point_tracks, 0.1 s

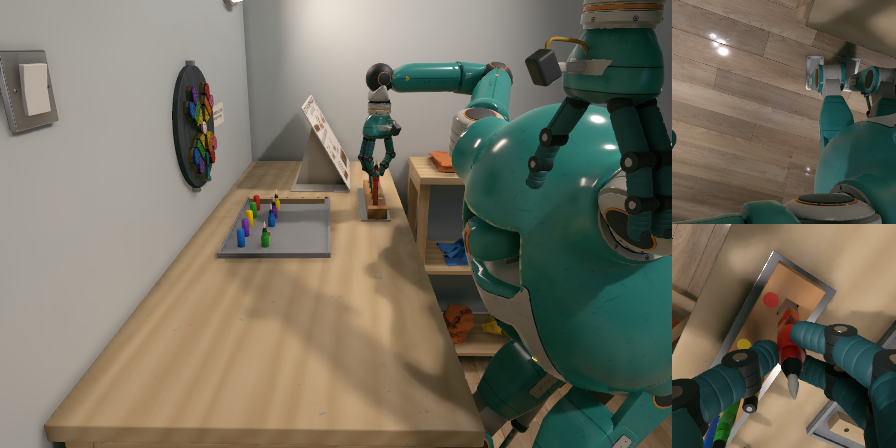R 110 -141 1261, 0 94 34, -83 19 -52, 6, tips 0 -11 145, 12 12 146, -12 13 146. L 237 -27 452, 0 94 35, -25 -34 91, 126, tips 0 75 145, 12 -74 147, -12 -74 147. Base. Camera 441, 0 -94 -35
0: (378.0, 123.8, 1.220)
1: (380.6, 169.0, 1.268)
2: (372.8, 170.3, 1.254)
3: (0.000, -0.011, 0.145)
4: (0.012, 0.012, 0.146)
5: (-0.012, 0.013, 0.146)
10: (611.1, 60.7, 0.410)
11: (536.4, 175.0, 0.518)
12: (650.2, 220.0, 0.386)
13: (0.000, 0.075, 0.145)
14: (0.012, -0.074, 0.147)
15: (-0.012, -0.074, 0.147)
base: (0.000, 0.000, 0.000)

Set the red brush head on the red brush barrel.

0: (377.9, 124.1, 1.221)
1: (381.1, 169.2, 1.270)
2: (372.2, 170.7, 1.254)
3: (0.000, -0.013, 0.145)
4: (0.012, 0.014, 0.146)
5: (-0.012, 0.015, 0.146)
10: (610.9, 60.3, 0.410)
11: (536.3, 174.7, 0.518)
12: (650.0, 219.5, 0.386)
